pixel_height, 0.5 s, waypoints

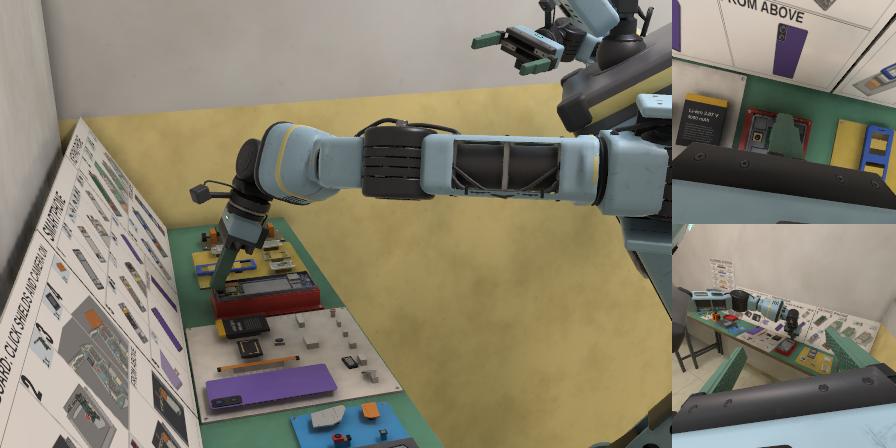R 308 140 1524, -75 7 -65, -63 -37 69, 110. L -212 456 1212, -42 90 -11, -24 1 97, 0. Base. Camera 501, -1 29 96, 100 4 0

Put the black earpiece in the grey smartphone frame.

R500055361 L216281044 B500500500
